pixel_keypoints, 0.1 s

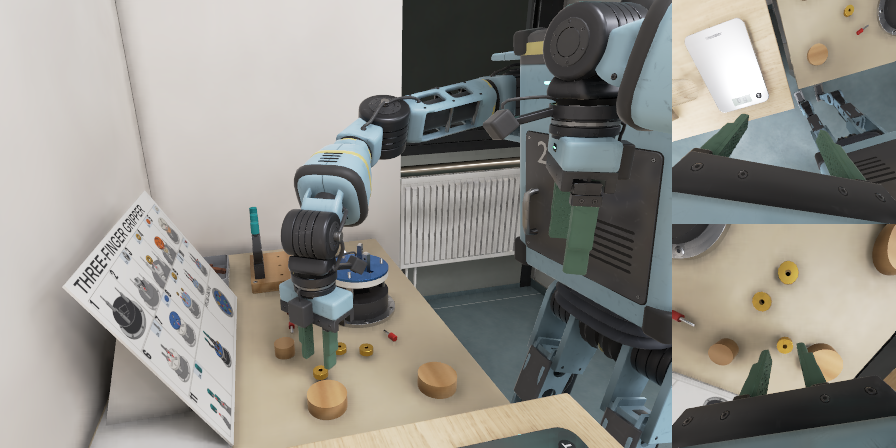R -28 210 704, 4 94 34, 78 18 -60, 36. L 257 22 488, 4 94 33, 30 -32 90, 94. Base. Camera 473, -4 -94 -33

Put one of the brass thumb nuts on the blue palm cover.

R478596501 L744365500
